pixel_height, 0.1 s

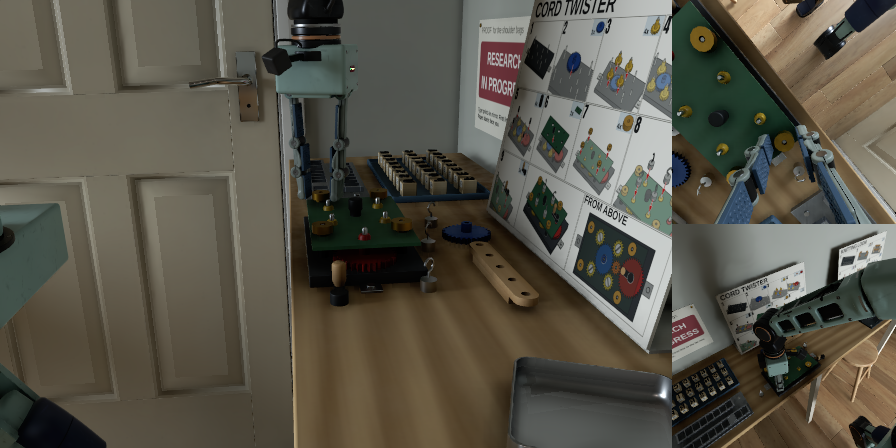R -26 194 801, 0 100 1, -94 -1 33, 33. Base. Camera 261, -1 30 95, 100 2 0

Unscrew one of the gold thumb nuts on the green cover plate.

R320182067500544500480
